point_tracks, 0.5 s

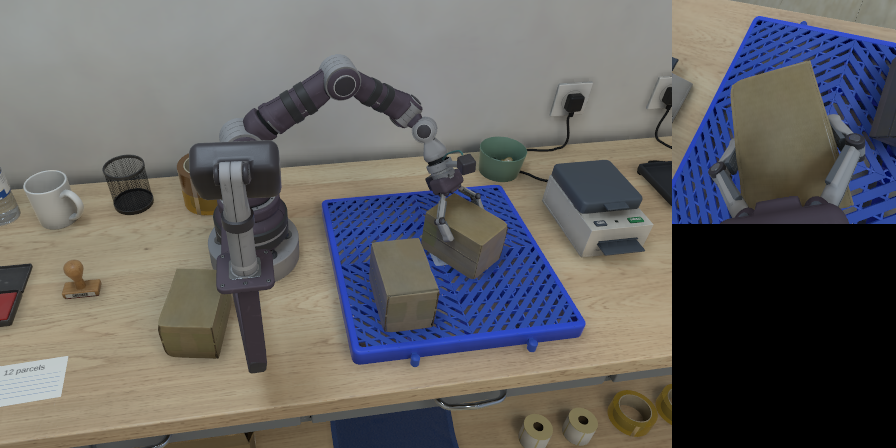R 233 5 1006, 42 89 18, -73 45 -52, 84. Camera 757, 1 -76 -66
0: (439.0, 165.1, 0.984)
1: (481.7, 213.2, 1.033)
2: (446.6, 239.1, 0.979)

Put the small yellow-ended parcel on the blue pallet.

0: (438.8, 165.7, 0.985)
1: (482.8, 212.8, 1.036)
2: (445.1, 240.8, 0.978)
